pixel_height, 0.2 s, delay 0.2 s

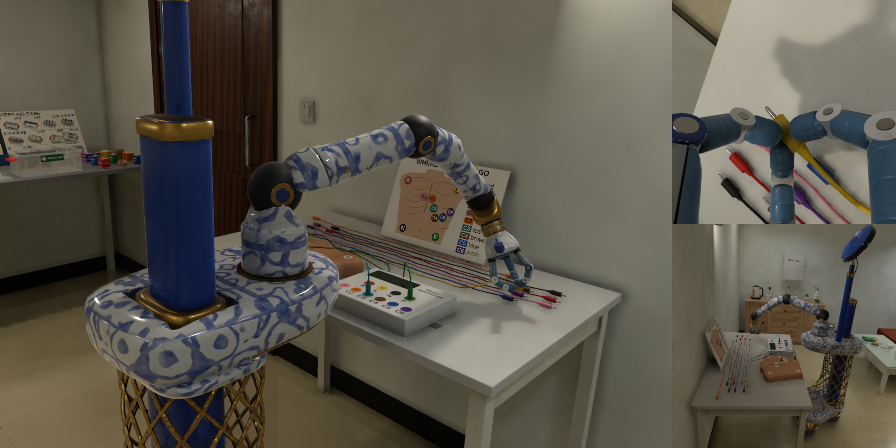R 478 555 1378, 38 85 -37, -59 53 60, 9, tips 0 -11 131, 13 6 132, -11 5 132. Base. Camera 614, 1 28 96, 100 -3 0

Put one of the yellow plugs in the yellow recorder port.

R489269104523507522491t500500500i494498496m506500496 B500500500
